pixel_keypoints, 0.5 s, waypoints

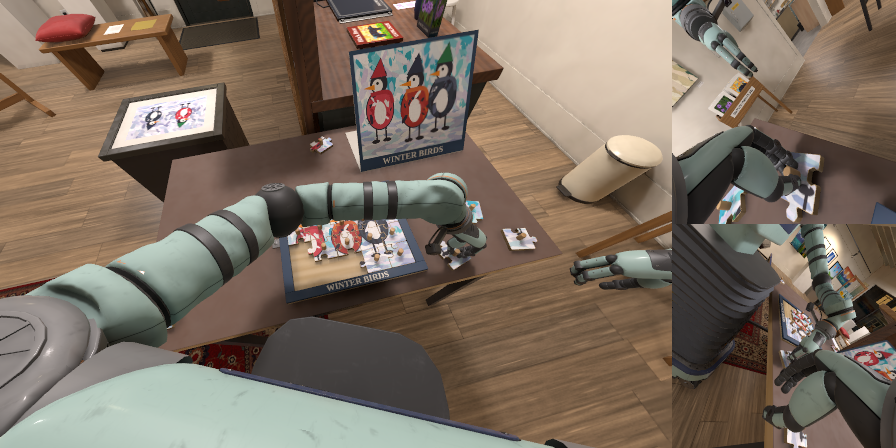R 458 102 398, 4 50 87, -94 -28 20, 26, tips 13 20 104, 20 59 106, 6 59 105. L 286 65 529, 5 50 87, -98 -13 13, 4, tips 13 -28 104, 20 -45 105, 6 -45 105. Camera 528, -5 -50 -87

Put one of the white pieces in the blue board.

R841547500772591499738576502t500500500i500500500m500500500 L650493442617533453625535455t501491497i499505498m499505498
